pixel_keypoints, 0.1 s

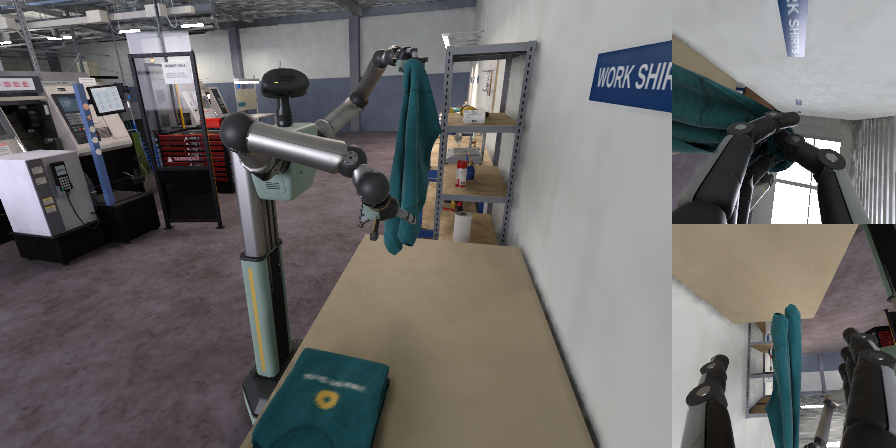R 146 -15 1023, 26 29 92, -95 -7 30, 126, tips 0 -75 145, 23 74 147, 0 74 147, -23 74 147. L 287 -569 1264, 20 51 -83, -4 -85 -53, 0, tips 0 -3 139, 23 7 140, 0 -18 149, -23 3 142. Base. Camera 822, -3 -93 -36

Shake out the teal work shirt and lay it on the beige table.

R543470500 L570253500579255499579264499t500484489i500500500m500528488r500506497
